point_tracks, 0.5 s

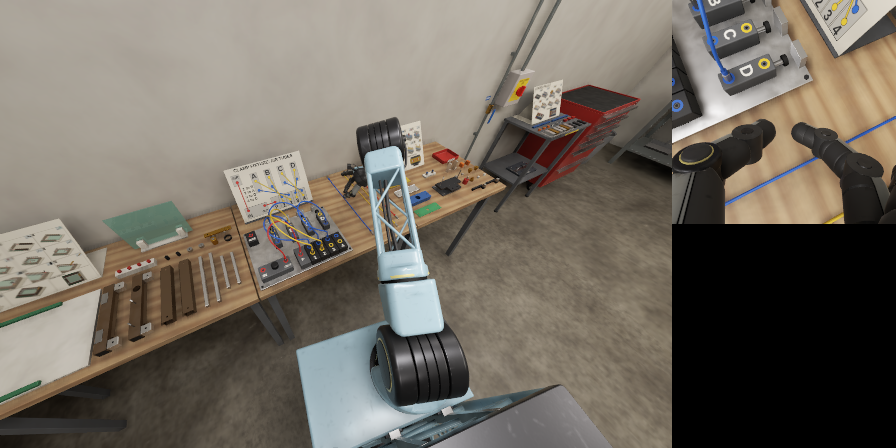R 57 -168 1214, -58 54 61, 1 -75 67, 15, tips 0 -21 176, 30 124 157, 0 18 178, -30 124 158. Base. Head -17 49. Camera 1835, 0 -66 -75
0: (360.2, 176.3, 1.140)
1: (345.7, 193.5, 1.202)
2: (345.5, 189.2, 1.225)
3: (0.000, -0.021, 0.176)
4: (0.030, 0.124, 0.157)
5: (0.000, 0.018, 0.178)
6: (-0.030, 0.124, 0.158)
base: (0.000, 0.000, 0.000)
head: (-0.301, 0.850)

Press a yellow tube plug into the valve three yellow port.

0: (374.4, 170.6, 1.137)
1: (363.8, 187.3, 1.228)
2: (366.4, 184.3, 1.245)
3: (0.000, -0.017, 0.176)
5: (0.000, 0.015, 0.178)
head: (-0.298, 0.850)
